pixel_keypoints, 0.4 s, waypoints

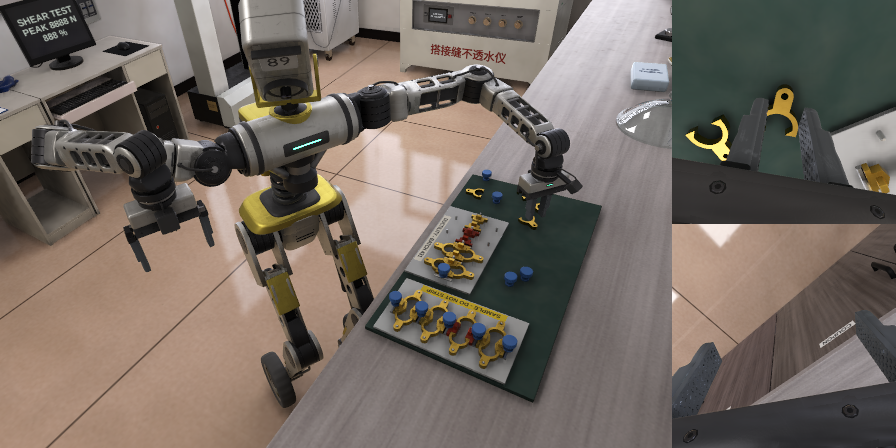R -293 51 904, 8 77 63, 87 -36 34, 110. L 522 -28 1273, 8 77 63, -95 25 -18, 27. Base. Camera 881, -8 -77 -63

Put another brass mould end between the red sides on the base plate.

R323462500 L704442516687500515703494515 B500500500
